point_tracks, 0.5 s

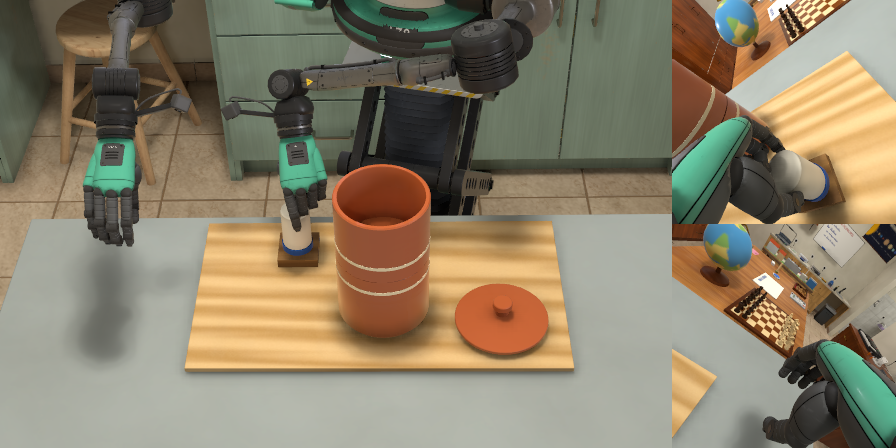R -320 5 1735, 4 86 52, -4 52 -86, 50, tips 15 14 124, 21 79 125, 4 79 125, -12 80 121, -28 82 109. L -69 -17 1910, 4 73 68, -14 -67 73, 28, tips 15 -17 124, 16 -75 125, 7 -44 67, -10 -40 59, -21 -40 54. Base. Camera 1398, -4 -73 -68
0: (117.9, 157.3, 1.673)
1: (132.9, 214.4, 1.765)
2: (124.1, 237.9, 1.705)
3: (0.015, 0.014, 0.124)
4: (0.021, 0.079, 0.125)
5: (0.004, 0.079, 0.125)
6: (-0.012, 0.080, 0.121)
7: (-0.028, 0.082, 0.109)
10: (289.4, 158.4, 1.829)
11: (292.8, 203.6, 1.928)
12: (296.0, 222.1, 1.893)
13: (0.015, -0.017, 0.124)
14: (0.016, -0.075, 0.125)
15: (0.007, -0.044, 0.067)
16: (-0.010, -0.040, 0.059)
17: (-0.021, -0.040, 0.054)
base: (0.000, 0.000, 0.000)

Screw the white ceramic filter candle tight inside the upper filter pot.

0: (117.9, 157.1, 1.673)
1: (132.9, 214.2, 1.765)
2: (124.2, 237.6, 1.705)
3: (0.015, 0.015, 0.124)
4: (0.021, 0.080, 0.125)
6: (-0.012, 0.080, 0.122)
7: (-0.028, 0.082, 0.110)
10: (292.7, 128.2, 1.778)
11: (296.3, 178.7, 1.872)
12: (299.9, 191.4, 1.848)
13: (0.017, -0.040, 0.119)
14: (0.018, -0.054, 0.120)
15: (0.007, -0.044, 0.063)
16: (-0.010, -0.041, 0.057)
17: (-0.021, -0.041, 0.051)
